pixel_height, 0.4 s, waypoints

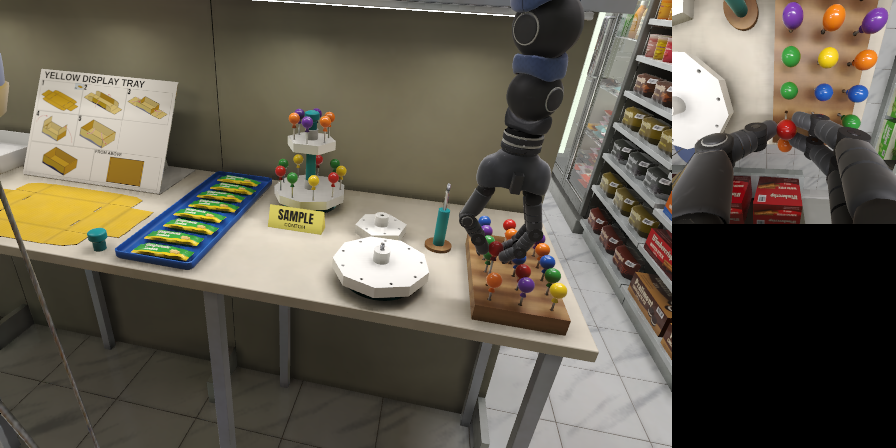R 300 381 672, 0 100 1, 97 0 -23, 15, tips 0 -19 176, 15 19 178, -15 17 177. Base. Camera 464, 2 46 89, 100 -5 0

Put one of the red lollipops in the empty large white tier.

R475233107500500500485t500510496i500491497m500493497 B500500500
